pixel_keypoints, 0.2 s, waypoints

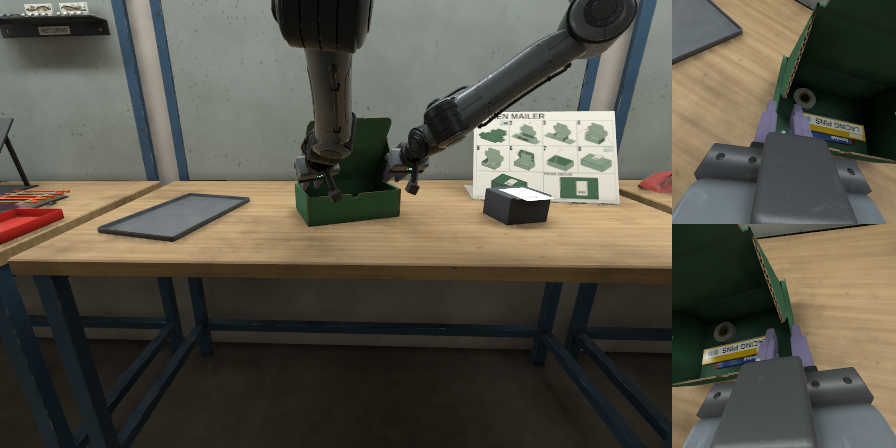R 156 -133 976, -23 26 94, 97 -5 25, 22. L -67 -107 915, -23 26 94, 94 -18 28, 22. Base. Camera 323, -2 -94 -34

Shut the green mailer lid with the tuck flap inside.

R578392465552422469566422470 L485403463483432468467435467 B500500500
